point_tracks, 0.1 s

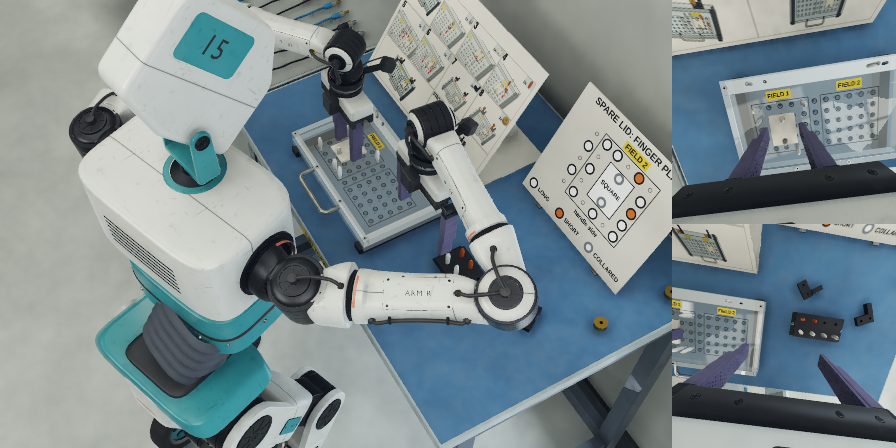R 160 -8 1556, 4 58 81, 46 71 -53, 128. L 25 -164 1758, 3 58 81, 46 71 -53, 54. Base. Camera 1402, -4 -58 -82
0: (426.3, 177.5, 1.458)
1: (402.8, 190.5, 1.595)
2: (445.2, 248.4, 1.517)
10: (346.1, 102.5, 1.661)
11: (356.0, 155.3, 1.739)
12: (338.9, 131.1, 1.778)
base: (0.000, 0.000, 0.000)

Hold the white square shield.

0: (426.4, 177.5, 1.458)
1: (402.8, 190.5, 1.595)
2: (445.2, 248.4, 1.516)
10: (346.2, 105.4, 1.669)
11: (356.1, 157.8, 1.747)
12: (339.2, 133.7, 1.786)
